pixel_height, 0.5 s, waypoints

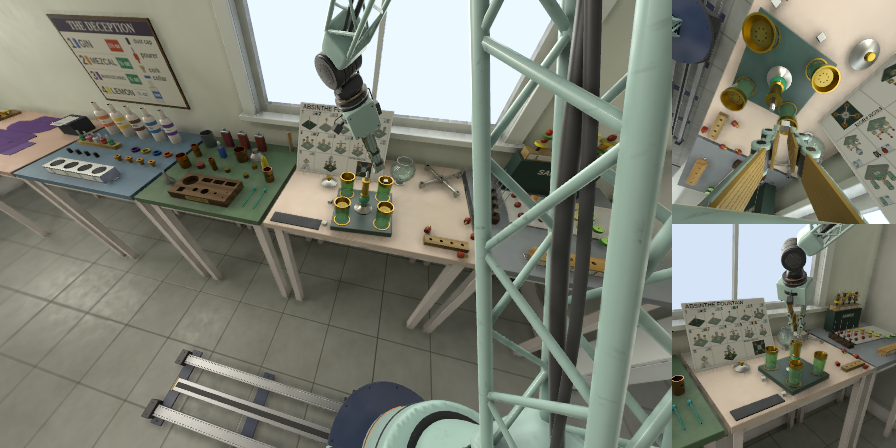R 146 449 682, 42 90 13, -26 -2 97, 15. Base. Camera 659, 0 75 66, 100 0 0

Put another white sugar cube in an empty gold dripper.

R387188183497542500497 B500500500
